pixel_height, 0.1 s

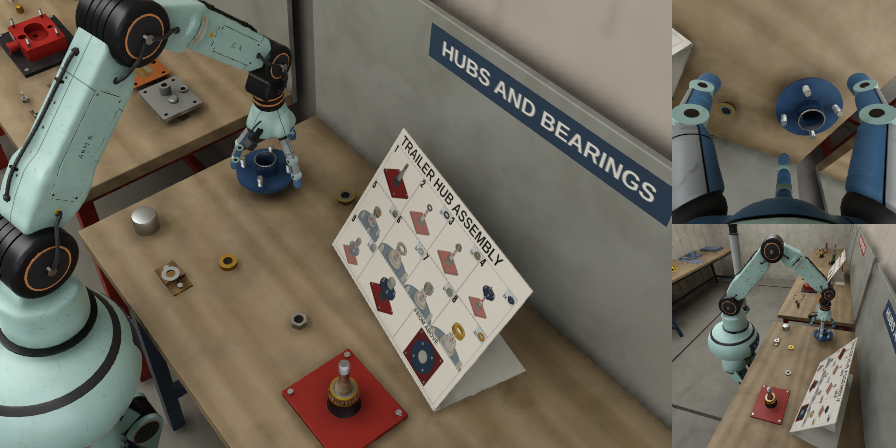R -134 1117 1177, 1 100 -1, -60 1 80, 142, tips 0 -82 146, 71 41 146, -71 41 146. Base. Camera 1242, -1 75 67, 100 1 0

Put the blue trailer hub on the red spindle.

R268150112501500500500t500500500i500500500m500500500
